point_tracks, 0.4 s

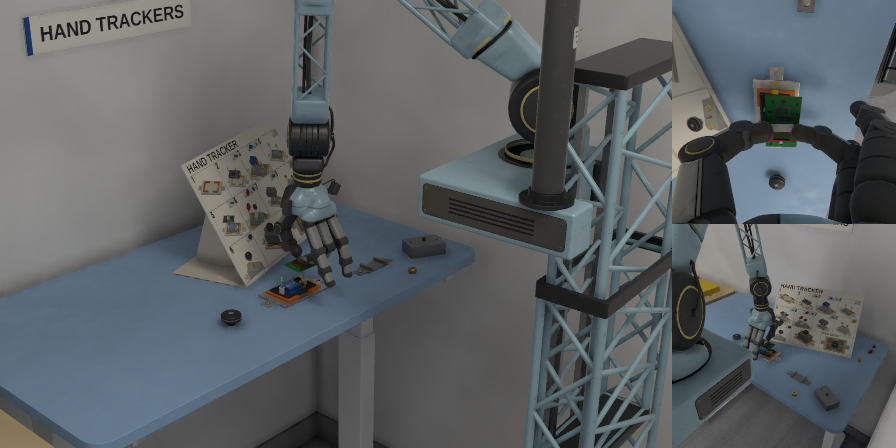R -67 74 2103, -4 91 42, 73 31 -60, 22, tips 0 -26 159, 30 95 176, 0 19 161, -30 102 174. Base. Camera 1791, 0 -93 -38
0: (305.5, 206.2, 2.053)
1: (297.0, 254.2, 2.116)
2: (310.9, 260.7, 2.091)
3: (0.000, -0.026, 0.159)
4: (0.030, 0.095, 0.176)
5: (0.000, 0.019, 0.161)
6: (-0.030, 0.102, 0.174)
base: (0.000, 0.000, 0.000)

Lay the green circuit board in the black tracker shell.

0: (294.5, 205.7, 2.055)
1: (291.0, 255.8, 2.111)
2: (300.0, 259.4, 2.095)
3: (0.000, -0.020, 0.155)
4: (0.030, 0.094, 0.176)
5: (0.000, 0.010, 0.156)
6: (-0.030, 0.108, 0.170)
